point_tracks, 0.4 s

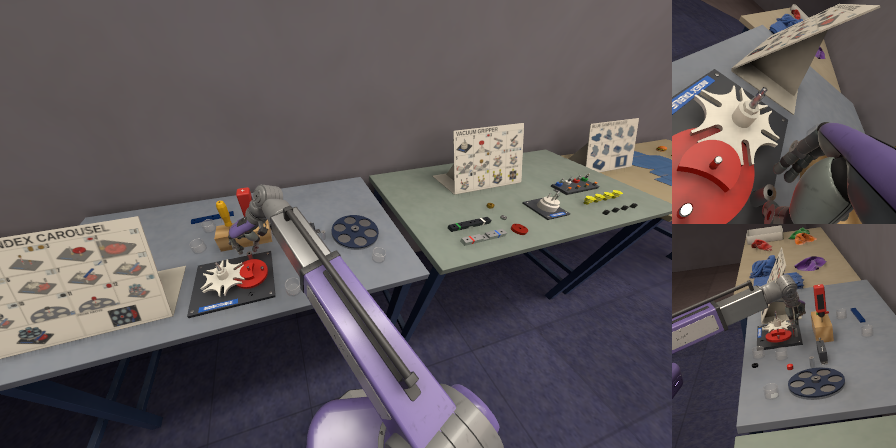R -303 85 765, 0 72 69, -100 6 -6, 29, tips 15 25 122, 24 69 123, 6 69 122, -8 31 75, -17 31 65. Base. Camera 644, 0 -74 -67
0: (235.5, 222.3, 0.683)
1: (253.6, 247.4, 0.767)
2: (239.0, 248.3, 0.764)
3: (0.015, 0.025, 0.122)
4: (0.024, 0.069, 0.123)
5: (0.006, 0.069, 0.122)
6: (-0.008, 0.031, 0.075)
7: (-0.017, 0.031, 0.065)
base: (0.000, 0.000, 0.000)

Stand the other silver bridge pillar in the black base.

0: (235.0, 220.9, 0.680)
1: (253.2, 246.3, 0.764)
2: (238.6, 247.2, 0.761)
5: (0.007, 0.069, 0.122)
6: (-0.008, 0.031, 0.077)
7: (-0.017, 0.033, 0.071)
